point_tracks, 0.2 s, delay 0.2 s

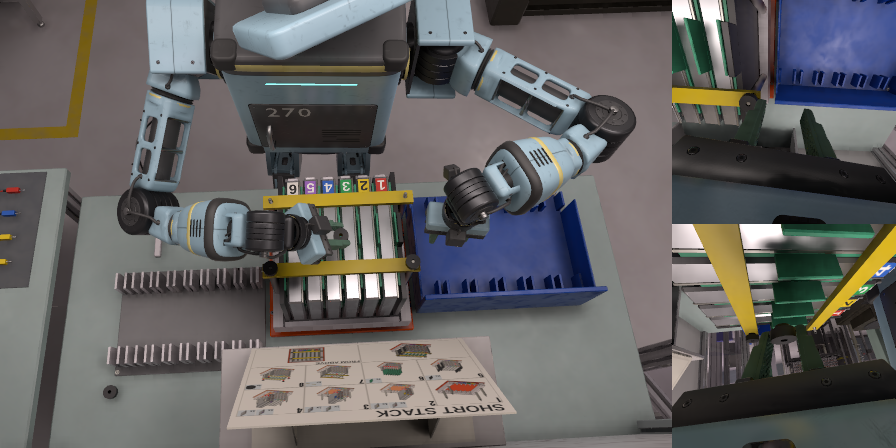R 8 24 1109, 64 5 76, -34 -87 35, 30. L 224 30 1087, -1 37 93, 99 11 -4, 44. Base. Camera 2119, 1 -37 -93
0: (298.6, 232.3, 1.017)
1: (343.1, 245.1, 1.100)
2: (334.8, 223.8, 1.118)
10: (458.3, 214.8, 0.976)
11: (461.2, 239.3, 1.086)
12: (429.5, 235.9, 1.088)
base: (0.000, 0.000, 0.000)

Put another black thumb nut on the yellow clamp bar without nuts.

0: (339.1, 201.0, 1.001)
1: (375.7, 206.4, 1.095)
2: (371.0, 198.5, 1.102)
10: (458.6, 214.8, 0.976)
11: (461.4, 239.3, 1.086)
12: (429.7, 235.9, 1.088)
